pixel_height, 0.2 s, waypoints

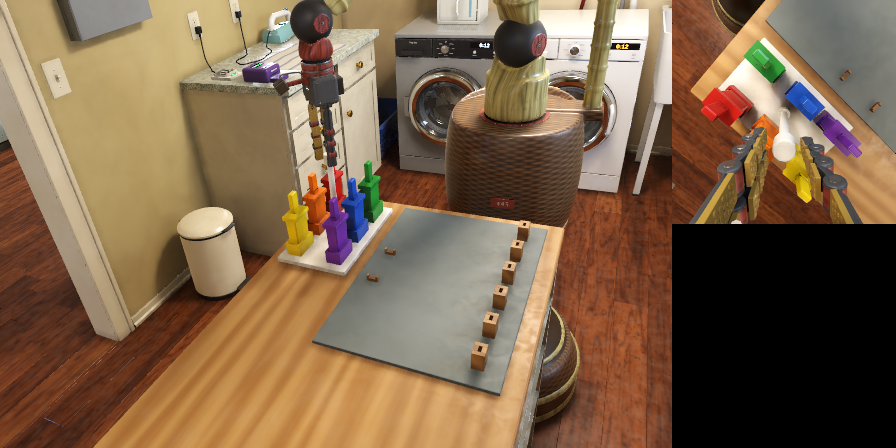R -67 489 1085, 0 100 0, 34 0 -94, 37. Base. Camera 708, -5 53 85, 100 10 0

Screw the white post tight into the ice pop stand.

R327152218500501500475 B500500500
